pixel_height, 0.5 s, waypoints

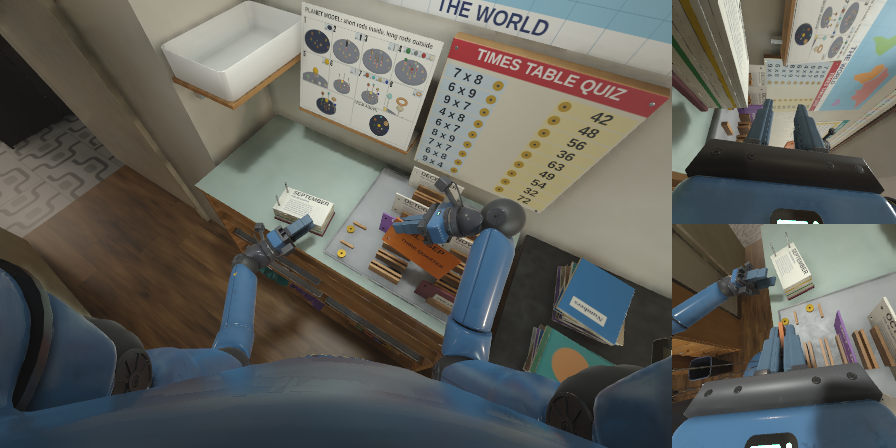R 159 584 356, -70 64 32, 55 20 81, 8. L -83 708 443, 81 -18 56, -8 -98 -20, 32. Base. Camera 821, 0 85 53, 100 0 0

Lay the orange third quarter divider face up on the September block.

R364194270475503535492 L323218175559531481500 B500501500
